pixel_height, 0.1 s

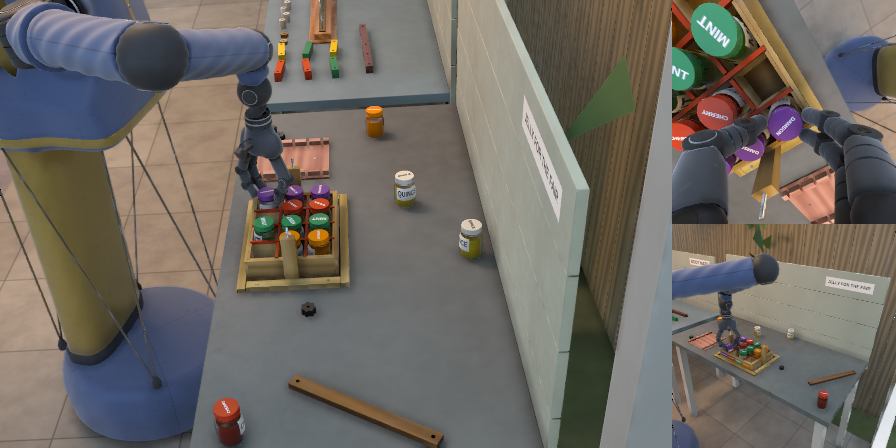R -232 1094 1706, 0 100 0, -79 0 61, 43, tips 0 -33 176, 15 32 178, -15 32 178. Base. Camera 1185, -4 58 82, 100 6 0

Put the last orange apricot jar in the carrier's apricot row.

R267188095500500500501t500499500i500500500m500500500 B500500500
